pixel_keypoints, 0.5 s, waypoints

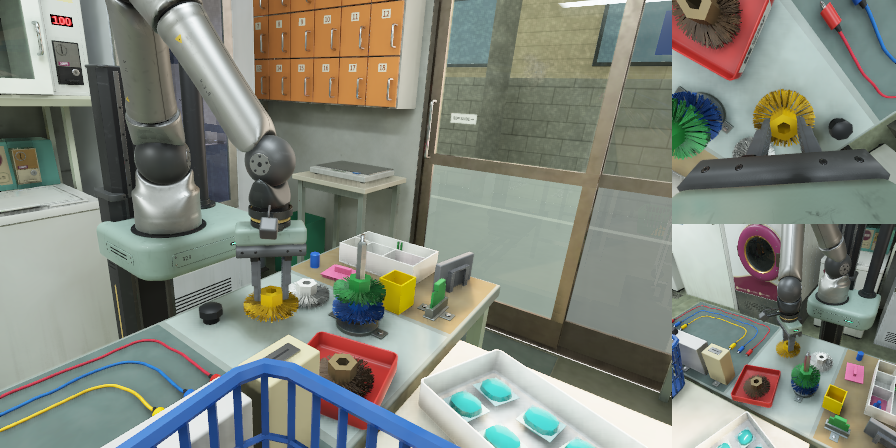R -110 115 679, -4 95 31, -98 2 -21, 35. Camera 399, 4 -95 -31

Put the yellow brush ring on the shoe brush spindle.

R460377445465488448454490449
